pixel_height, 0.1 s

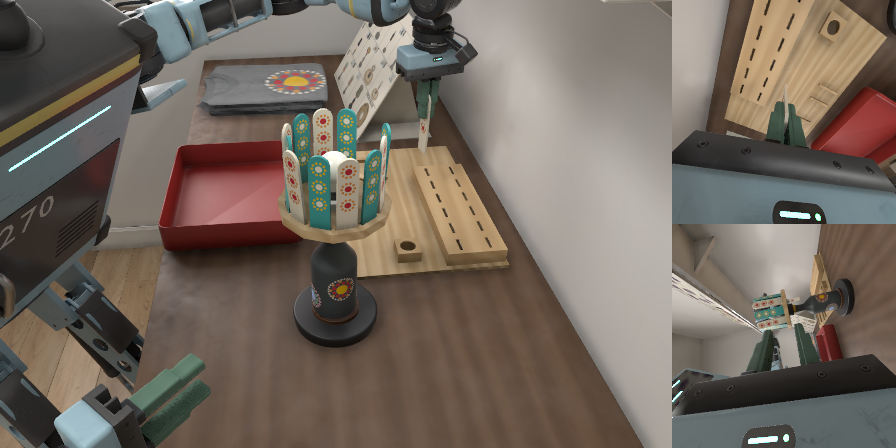R -146 466 353, 61 1 80, 0 100 -1, 30. L 163 468 956, 1 100 1, -94 1 -34, 3. Base. Camera 695, 0 61 79, 100 1 0

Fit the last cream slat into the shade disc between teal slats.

R191380229500500500500 L411106252500490501497 B500500500
